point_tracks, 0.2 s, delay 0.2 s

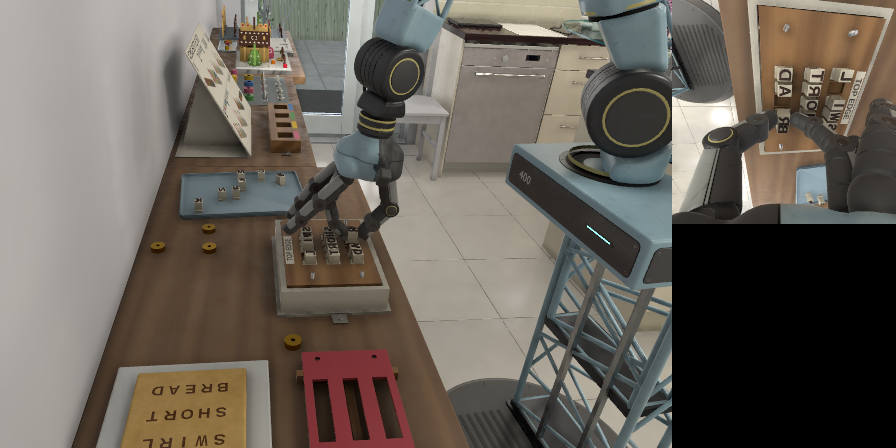R 31 4 948, -18 87 46, -98 -9 -20, 14, tips 0 -20 176, 30 114 166, 0 17 178, -30 106 171. Base. Camera 545, 7 -87 -48
0: (366.5, 162.9, 0.892)
1: (361.8, 226.4, 0.951)
2: (343.0, 224.6, 0.944)
3: (0.000, -0.020, 0.176)
4: (0.030, 0.114, 0.166)
5: (0.000, 0.017, 0.178)
6: (-0.030, 0.106, 0.171)
base: (0.000, 0.000, 0.000)

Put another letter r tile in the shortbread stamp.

0: (366.1, 165.5, 0.895)
1: (357.6, 228.3, 0.953)
2: (346.5, 227.2, 0.949)
3: (0.000, -0.017, 0.175)
5: (0.000, 0.013, 0.176)
6: (-0.030, 0.105, 0.171)
